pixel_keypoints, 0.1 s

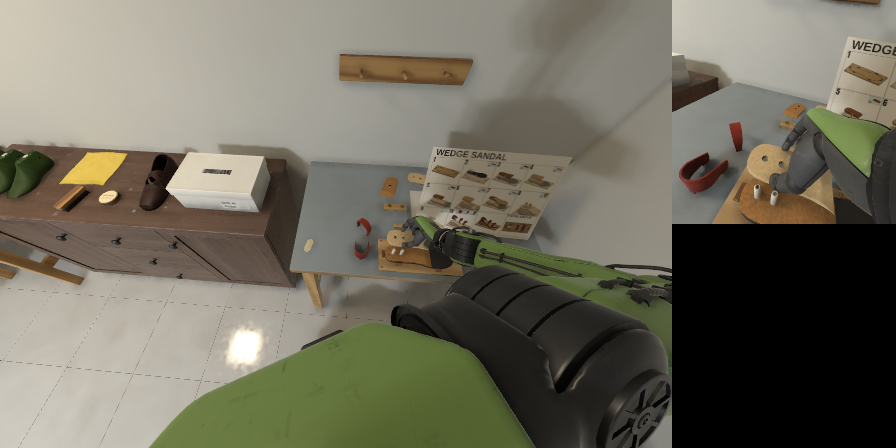R 228 41 741, -42 40 81, 9 -88 48, 25, tips 16 20 124, 15 74 125, 6 45 63, -10 42 56. Base. Head -22 58. Camera 741, 0 -53 -85

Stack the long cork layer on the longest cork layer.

R595503494568532497567521488t500510498i501490499m500500500r500500500 B500500500
